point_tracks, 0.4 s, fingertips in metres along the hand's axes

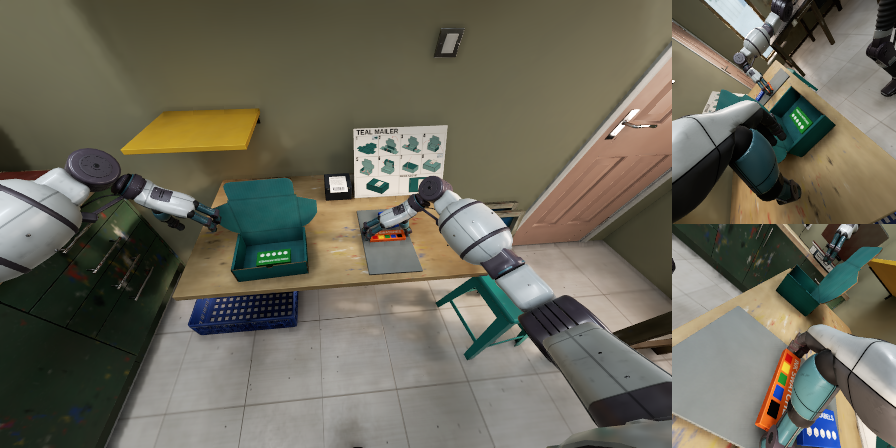R 198 44 876, -3 58 82, -100 5 -7, 119, tips 21 -23 145, 29 137 149, 6 138 149. L -428 5 686, -2 48 88, -100 2 -3, 80, tips 21 -8 153, 30 -108 155, 6 -108 155. Base. Head -4 47. Camera 1489, 0 -68 -73
0: (393.0, 215.8, 0.778)
1: (402.8, 233.4, 0.881)
2: (368.0, 235.3, 0.871)
3 thumb: (0.021, -0.023, 0.145)
4 index: (0.029, 0.137, 0.149)
5 middle: (0.006, 0.138, 0.149)
10: (170.8, 202.7, 0.581)
11: (178.6, 225.1, 0.684)
12: (211.8, 224.3, 0.688)
13 thumb: (0.021, -0.008, 0.153)
14 index: (0.030, -0.108, 0.155)
15 middle: (0.006, -0.108, 0.155)
base: (0.000, 0.000, 0.000)
head: (-0.074, 0.818)

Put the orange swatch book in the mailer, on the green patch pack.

0: (393.4, 214.5, 0.774)
1: (403.2, 232.3, 0.877)
2: (368.3, 234.2, 0.867)
3 thumb: (0.021, -0.018, 0.147)
4 index: (0.029, 0.132, 0.151)
5 middle: (0.006, 0.135, 0.151)
10: (170.8, 202.5, 0.581)
11: (178.6, 224.9, 0.684)
12: (211.8, 224.1, 0.688)
